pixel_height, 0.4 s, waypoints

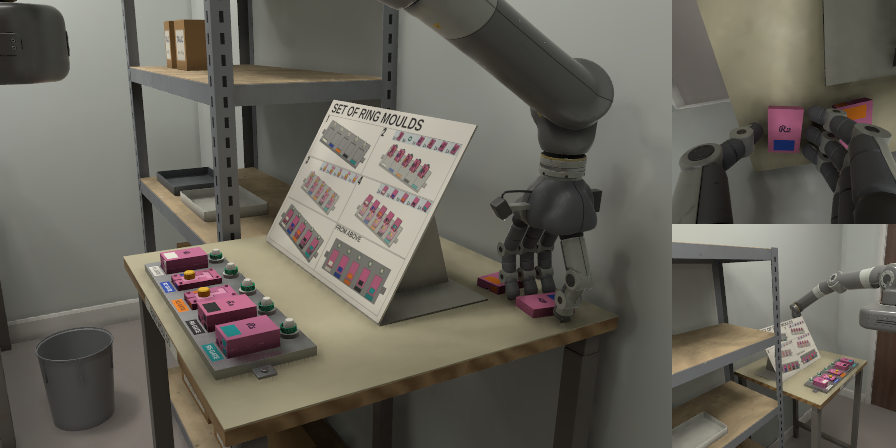R 303 352 831, -1 100 3, -27 -3 96, 56, tips 0 -41 176, 30 39 178, 0 39 178, -30 39 178. Base. Camera 376, 0 28 96, 100 0 0

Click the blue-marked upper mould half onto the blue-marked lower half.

R546293024500500500490t500505500i500495500m500495500r500495500 B500500500
